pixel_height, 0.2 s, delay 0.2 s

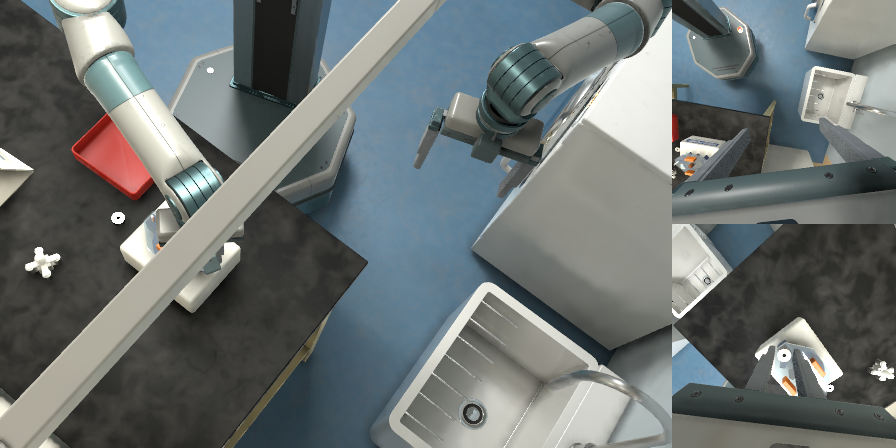R -78 1151 407, 0 100 0, -99 0 -13, 33. L 323 947 491, 0 100 0, 95 0 -31, 128. Camera 1282, 12 92 38, 99 -13 0

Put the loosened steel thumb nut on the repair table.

R204256131500482500481 L461173335
